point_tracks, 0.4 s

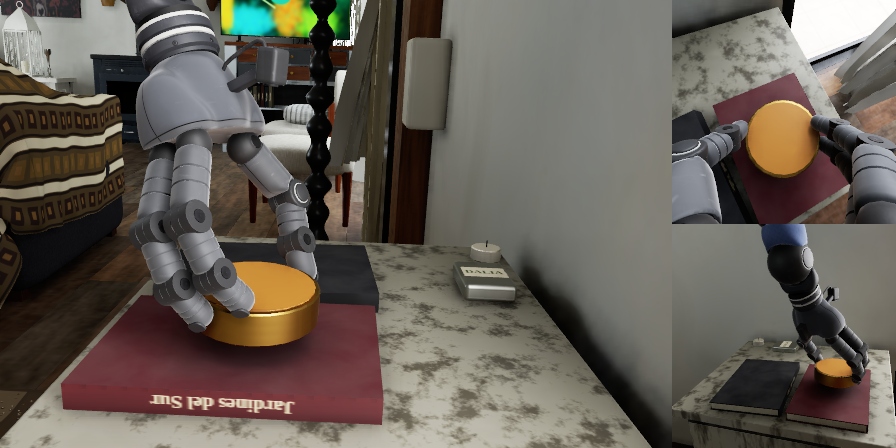R -60 41 461, 33 94 -3, -51 15 -85, 85, tips 0 -58 177, 15 44 178, -15 56 178. Camera 238, 4 -96 -26
0: (207.1, 130.3, 0.464)
1: (295.7, 261.8, 0.506)
2: (211.0, 293.4, 0.416)
3: (0.000, -0.058, 0.177)
4: (0.015, 0.044, 0.178)
5: (-0.015, 0.056, 0.178)

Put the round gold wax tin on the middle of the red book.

0: (201.7, 130.6, 0.468)
1: (284.9, 263.1, 0.503)
2: (211.8, 289.8, 0.426)
3: (0.000, -0.043, 0.176)
4: (0.015, 0.037, 0.177)
5: (-0.015, 0.040, 0.177)
